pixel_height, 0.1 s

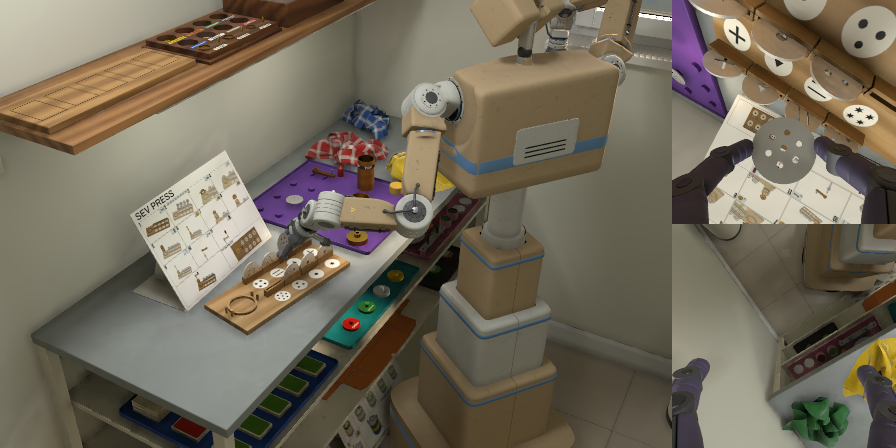R 701 957 2355, 0 100 0, -92 0 -39, 126, tips 0 -74 146, 0 74 147. L -148 1157 1753, -43 71 56, -29 48 -83, 51, tips 0 34 146, 0 -34 146. Base. Camera 1285, 0 53 85, 100 0 0

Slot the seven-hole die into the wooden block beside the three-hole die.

R550089327500500500500 L281253118492511507485t500488497i500517496 B500500500
